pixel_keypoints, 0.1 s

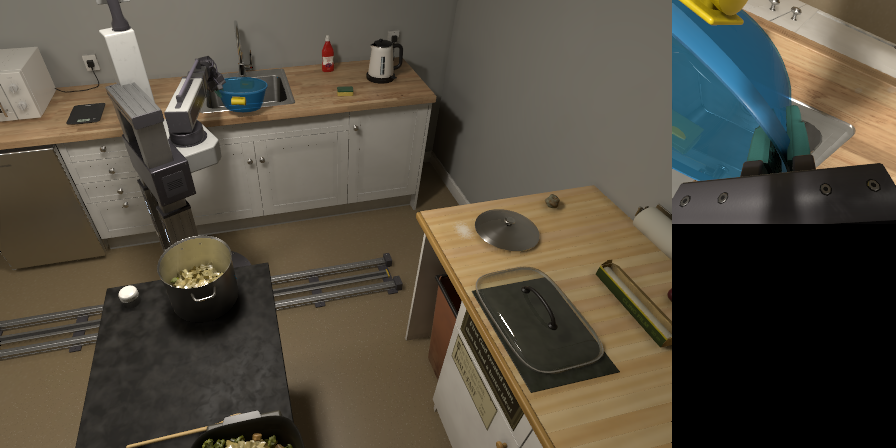R -614 -692 2375, 21 59 78, -71 64 -29, 9. Base. Camera 2107, 0 -75 -67

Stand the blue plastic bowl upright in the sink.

R377269519388296517385298519 B500500500
